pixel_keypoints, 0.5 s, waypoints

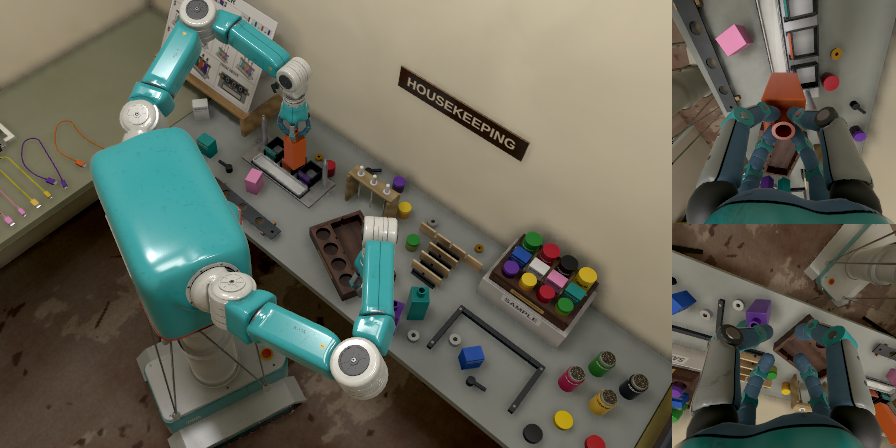R 81 140 1451, -4 57 82, -41 -76 50, 35, tips 0 -24 123, 24 0 123, 0 24 123, -24 0 123. L -117 -257 1743, -5 57 82, 11 -81 58, 15, tips 0 14 123, 14 0 122, 0 -15 123, -14 0 122. Base. Camera 1545, 4 -56 -83

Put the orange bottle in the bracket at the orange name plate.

R538547500539602499527571501t500500500i500500500m500500500r500500500 L458308549458349544458356549t500477484i469500477m500534475r529500478 B500500500
